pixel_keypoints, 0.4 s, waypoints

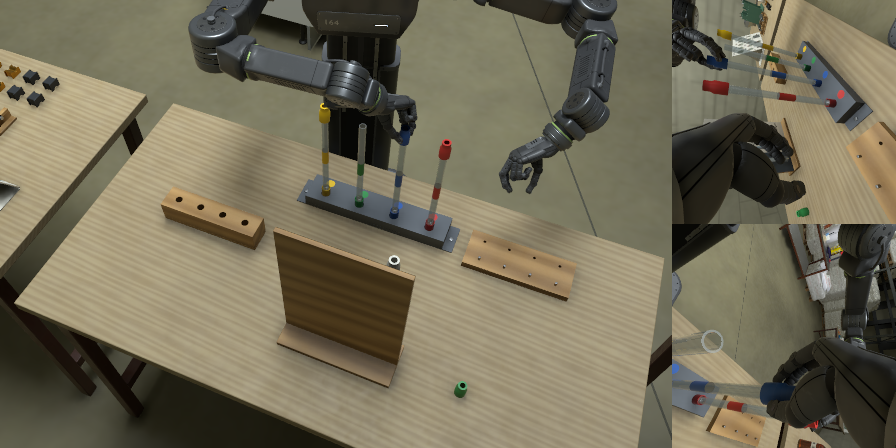R 139 -186 1313, 38 76 53, 61 -64 47, 16, tips 12 25 104, 19 53 105, 5 54 105, -9 36 47, -19 35 43. L 389 -78 1343, -7 92 38, 99 11 -7, 28, tips 13 -19 105, 20 -60 105, 5 -60 106, -8 -34 56, -18 -33 50. Base. Camera 1287, 0 -57 -82

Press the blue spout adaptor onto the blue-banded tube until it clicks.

R546297508563375510567367505t504520493i499491497m500490496r500500500l500500500 L691361500691446500671442500t500500500i500500500r500500500l500501499 B500500500
